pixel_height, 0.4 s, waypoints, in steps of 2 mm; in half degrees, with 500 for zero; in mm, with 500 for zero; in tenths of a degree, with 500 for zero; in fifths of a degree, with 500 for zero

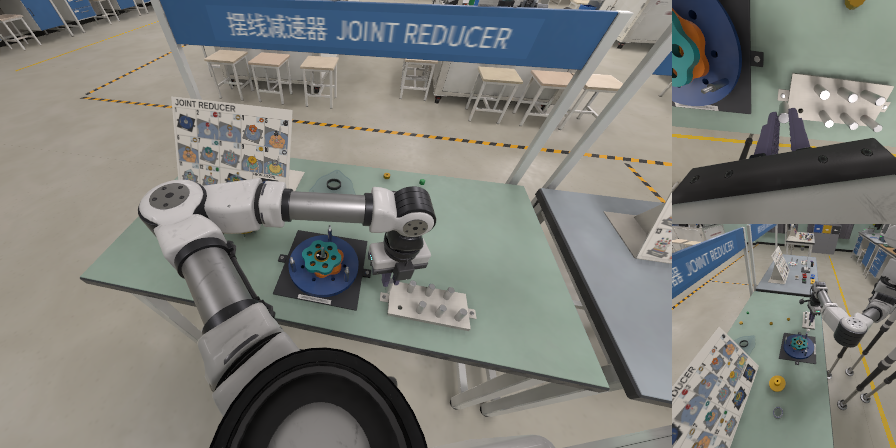R 125 525 292, 0 100 0, 99 0 15, 15. Base. Head -9 49. Camera 1422, 0 75 66, 100 0 0

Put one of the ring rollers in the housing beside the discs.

R343236461500500500485
